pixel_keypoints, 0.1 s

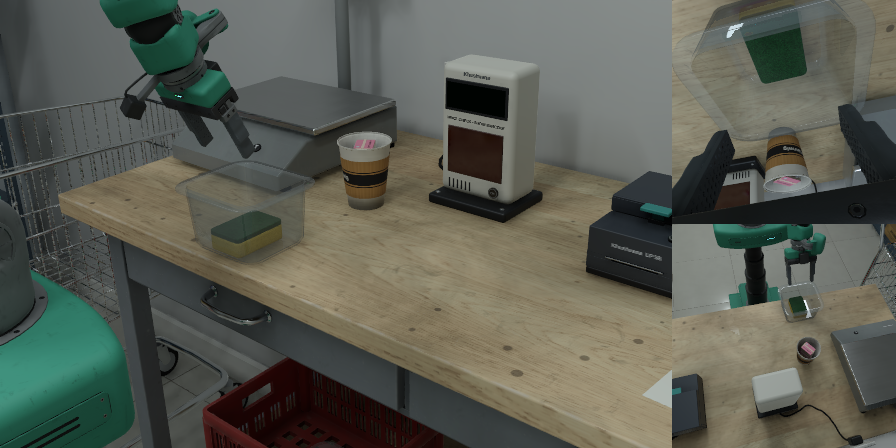R -160 -117 1220, 34 66 67, -74 -24 62, 80. Camera 561, -4 -91 -41

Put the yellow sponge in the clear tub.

done
